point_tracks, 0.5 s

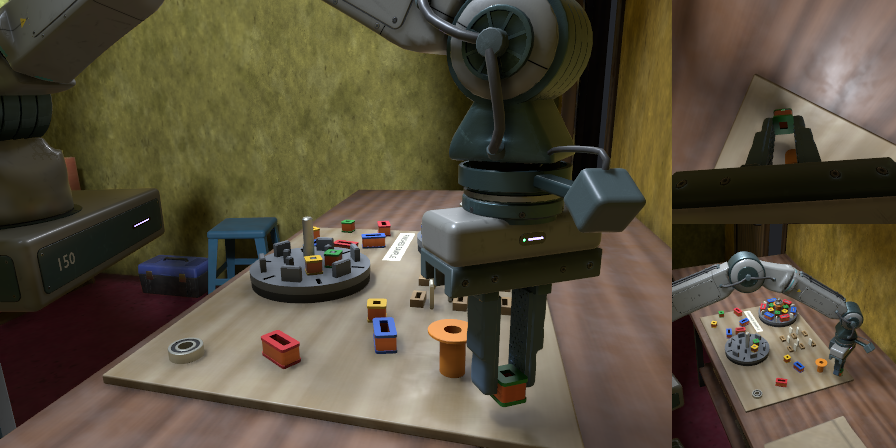R 123 107 351, 4 97 25, -97 10 -23, 20. Camera 1042, -5 -97 -25
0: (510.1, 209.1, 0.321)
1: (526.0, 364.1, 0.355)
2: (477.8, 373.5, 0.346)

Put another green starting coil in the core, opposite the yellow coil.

0: (450.4, 100.2, 0.359)
1: (458.3, 251.1, 0.391)
2: (435.7, 253.9, 0.387)
